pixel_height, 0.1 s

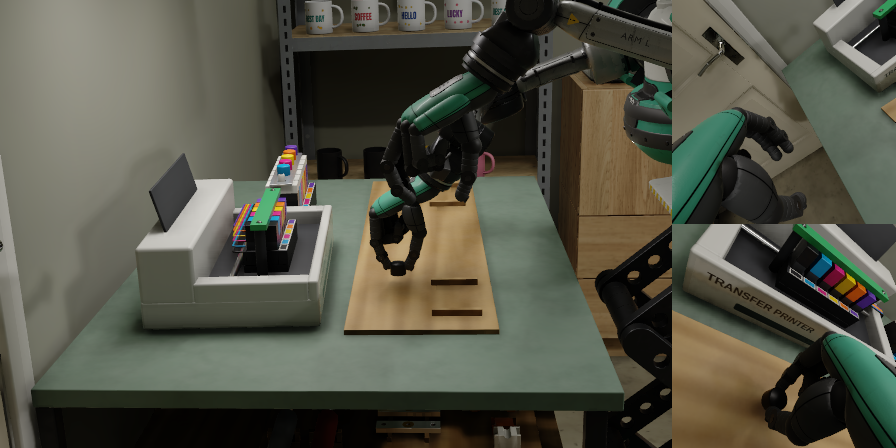R 70 479 1362, 0 100 0, -95 0 30, 9, tips 15 28 124, 16 60 125, 7 44 67, -9 40 59, -21 40 54. L 99 281 1031, 0 100 0, 100 0 -9, 43, tips 15 -18 125, 24 -76 125, 6 -76 125, -10 -40 66, -21 -39 59. Base. Camera 528, -1 29 96, 100 4 0

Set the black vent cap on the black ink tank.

R377235077500496500491t502518495i503483494m500500498r499501498l500501498 L434189247500500500499t500500500i499500500m500499500r500500500l500500500 B500500500
